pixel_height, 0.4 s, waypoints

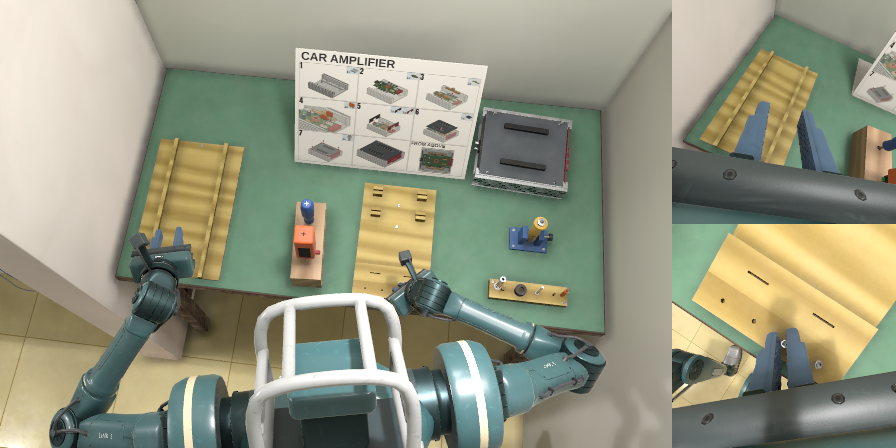R 125 1507 407, -24 92 32, 79 0 62, 7. L -355 1257 454, -9 58 81, 99 0 12, 30. Base. Camera 1539, -1 93 35, 100 2 0

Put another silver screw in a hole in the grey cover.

R406277062500500500493 L168234283500501501500 B500500500
